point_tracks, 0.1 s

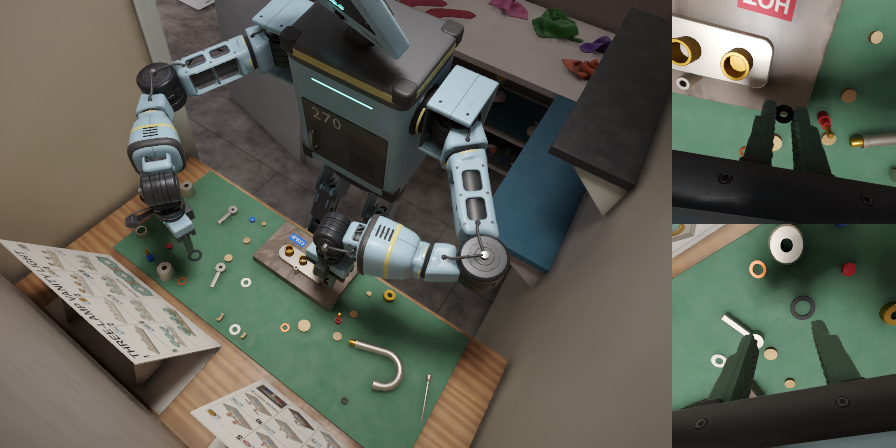R -396 42 1061, -8 58 81, -66 -64 40, 50. L -21 142 1059, -7 59 81, 82 50 -29, 16. Base. Camera 1058, 7 -58 -81
0: (170.3, 211.4, 0.964)
1: (188.8, 248.4, 1.047)
2: (175.0, 230.5, 1.075)
10: (329.5, 253.4, 0.962)
11: (332.5, 281.7, 1.054)
12: (321.2, 274.3, 1.064)
base: (0.000, 0.000, 0.000)

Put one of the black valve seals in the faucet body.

0: (170.6, 211.5, 0.965)
1: (189.1, 248.4, 1.049)
2: (175.4, 230.6, 1.076)
10: (321.0, 239.9, 0.978)
11: (323.7, 268.2, 1.071)
12: (314.5, 262.2, 1.079)
